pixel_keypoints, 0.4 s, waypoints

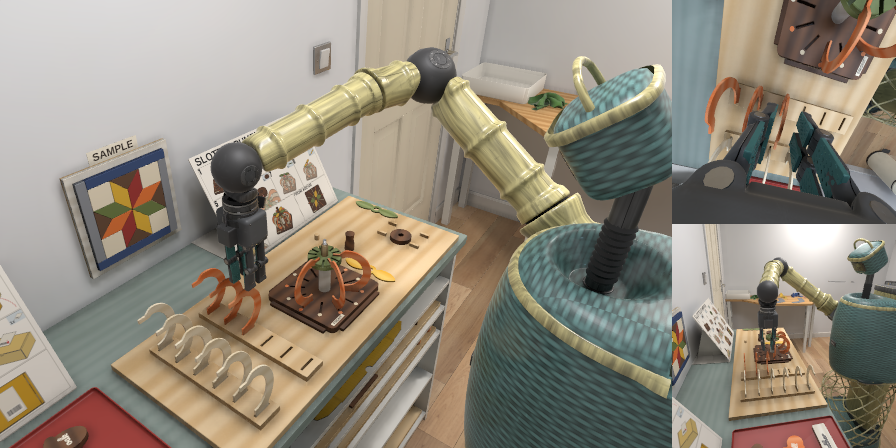R -174 97 998, -1 84 54, 81 32 -48, 28. Camera 803, 2 -84 -54

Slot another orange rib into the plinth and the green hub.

R407526526405594522419605527
